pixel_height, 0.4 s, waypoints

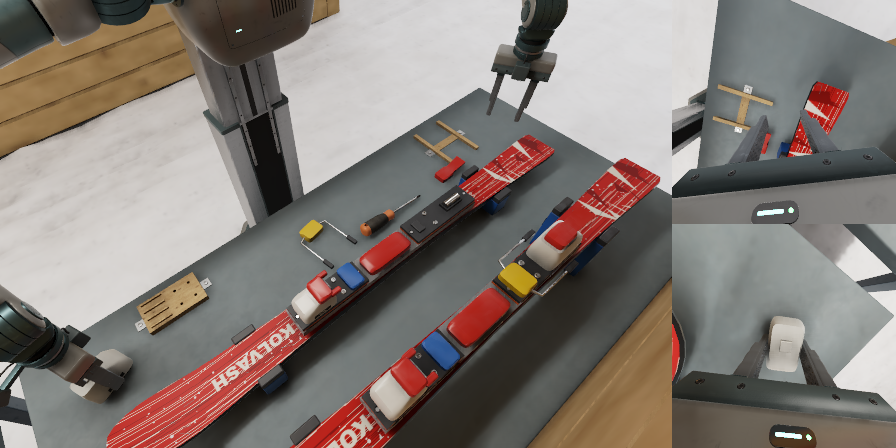R -500 771 190, 0 100 0, -90 0 44, 55. L 417 655 817, 0 100 0, 91 0 -41, 60. Base. Camera 801, -3 81 58, 100 4 0

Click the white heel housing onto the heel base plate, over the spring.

R160334088500509499490 L503111145 B500500500
